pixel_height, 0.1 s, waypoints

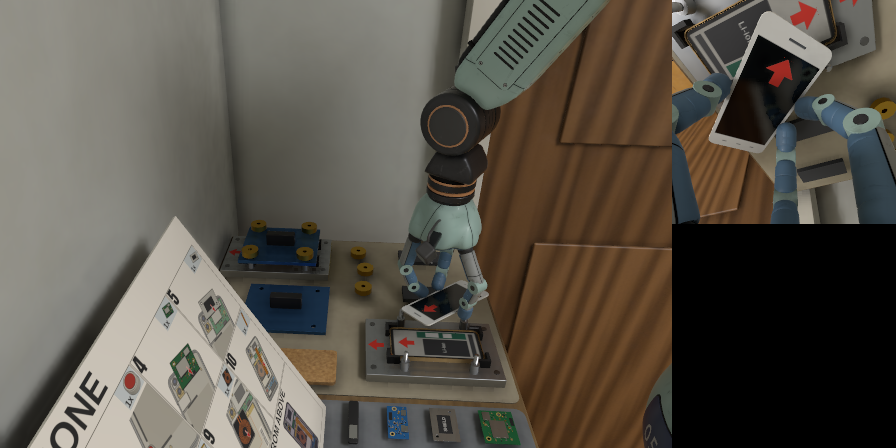R 150 448 595, 0 100 1, -57 -1 82, 43, tips 0 -54 147, 14 11 147, -14 10 147. Base. Camera 519, 1 50 86, 100 -2 0

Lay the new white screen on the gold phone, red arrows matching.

R433313051500565501485t500506500i499498500m501496499 B500500500
